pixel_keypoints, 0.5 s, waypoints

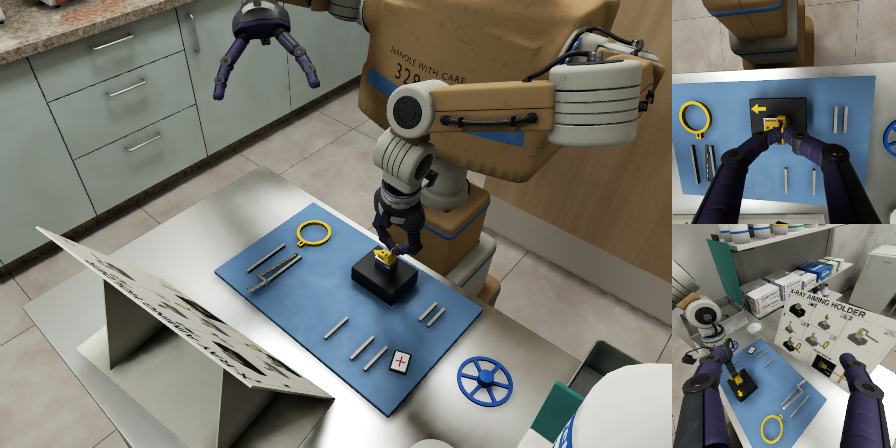R -108 -213 785, 10 95 -29, -99 12 3, 126, tips 0 -74 146, 0 74 147. L 105 41 898, 4 58 81, 74 53 -42, 0, tips 0 5 145, 0 -7 145. Base. Camera 768, 0 -73 -69

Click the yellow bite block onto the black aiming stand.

R425196500476285500383301500 L561477509561542507553534507t500474483i500537473 B500500500
